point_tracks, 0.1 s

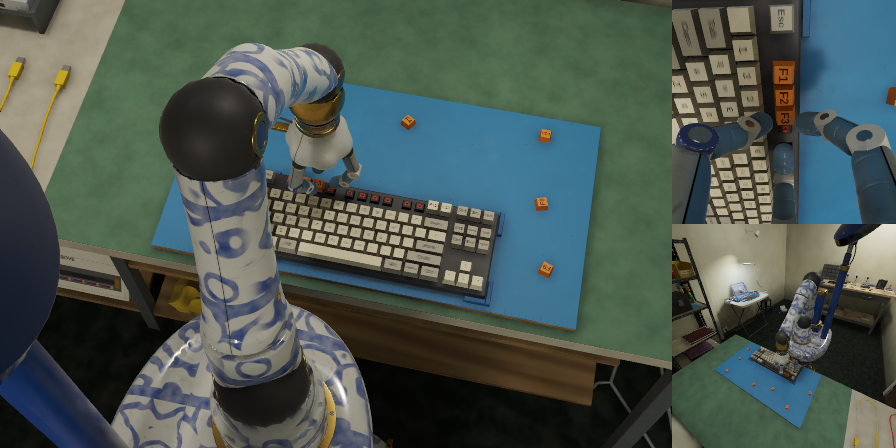R -20 -67 1396, 3 46 89, 71 -64 31, 23, tips 0 -20 147, 17 10 147, -16 9 146. Base. Camera 2132, -3 -46 -89
0: (317.5, 131.5, 1.290)
1: (310.4, 186.1, 1.389)
2: (331.4, 167.6, 1.403)
3: (0.000, -0.020, 0.147)
4: (0.017, 0.010, 0.147)
5: (-0.016, 0.009, 0.146)
base: (0.000, 0.000, 0.000)

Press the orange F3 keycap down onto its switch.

0: (317.2, 129.3, 1.286)
1: (310.2, 184.4, 1.385)
2: (331.2, 165.9, 1.399)
3: (0.000, -0.019, 0.146)
